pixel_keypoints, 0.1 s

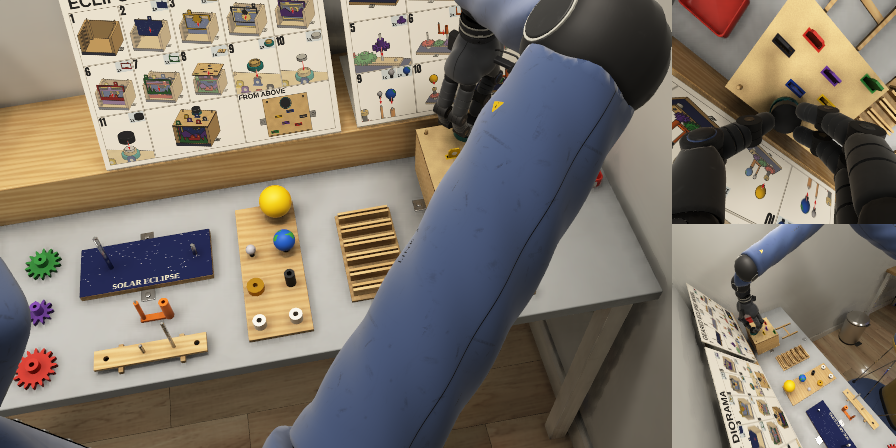R 226 -187 1281, 6 59 81, -67 62 -40, 22, tips 0 -22 175, 15 23 177, -15 22 178. Base. Camera 1096, -6 -58 -81

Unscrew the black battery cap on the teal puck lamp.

R636257502631328501628344503t500501500i500498499m500498499 B500500500
